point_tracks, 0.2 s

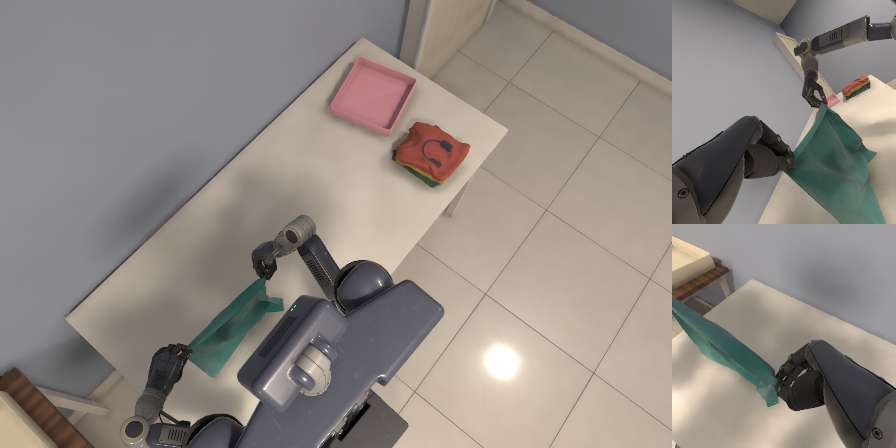R -204 152 1551, -2 80 60, -85 -33 41, 0, tips 15 42 122, 21 56 125, 4 54 125, -12 50 121, -28 53 109. L -403 349 1428, 15 -22 96, -23 94 25, 0, tips 16 -42 126, 22 -51 126, 4 -51 127, -12 -47 121, -28 -49 109. Base. Camera 1747, 2 -41 -91
0: (262.8, 243.2, 1.479)
1: (268.1, 276.2, 1.547)
2: (262.6, 273.6, 1.556)
3: (0.015, 0.042, 0.122)
4: (0.021, 0.056, 0.125)
5: (0.004, 0.054, 0.125)
6: (-0.012, 0.050, 0.121)
7: (-0.028, 0.053, 0.109)
10: (164.8, 374.7, 1.312)
11: (184.8, 355.8, 1.430)
12: (186.0, 349.3, 1.425)
13: (0.016, -0.042, 0.126)
14: (0.022, -0.051, 0.126)
15: (0.004, -0.051, 0.127)
16: (-0.012, -0.047, 0.121)
17: (-0.028, -0.049, 0.109)
base: (0.000, 0.000, 0.000)

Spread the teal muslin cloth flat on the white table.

0: (257.8, 245.6, 1.483)
1: (263.2, 278.4, 1.551)
2: (257.8, 275.9, 1.559)
3: (0.016, 0.048, 0.120)
4: (0.021, 0.051, 0.123)
5: (0.004, 0.053, 0.124)
10: (159.2, 377.4, 1.315)
11: (179.5, 358.4, 1.434)
12: (180.7, 351.9, 1.429)
13: (0.016, -0.059, 0.120)
14: (0.021, -0.042, 0.123)
15: (0.004, -0.044, 0.124)
17: (-0.028, -0.050, 0.109)
